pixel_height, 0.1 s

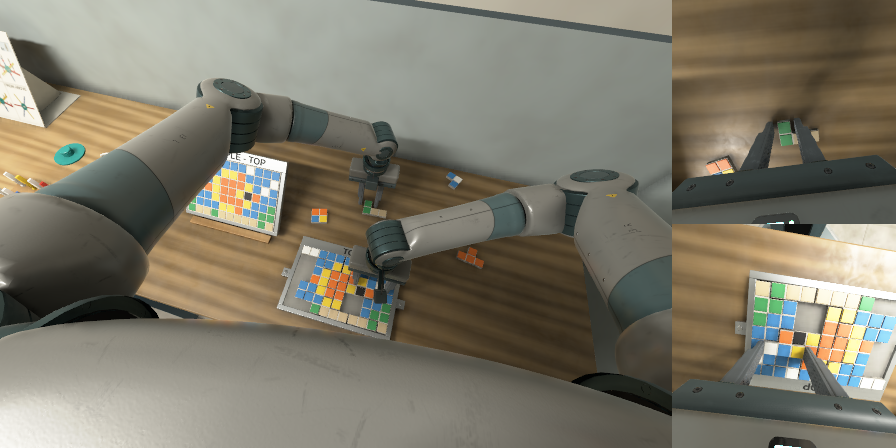R 95 733 212, 0 100 -1, -96 0 28, 73. L 102 751 482, 0 100 0, 98 0 -22, 38. Base. Head 9 62. Camera 770, 0 88 47, 100 0 0

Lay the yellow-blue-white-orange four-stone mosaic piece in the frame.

R371283036500500500510 L368200019500500500462 B500500500
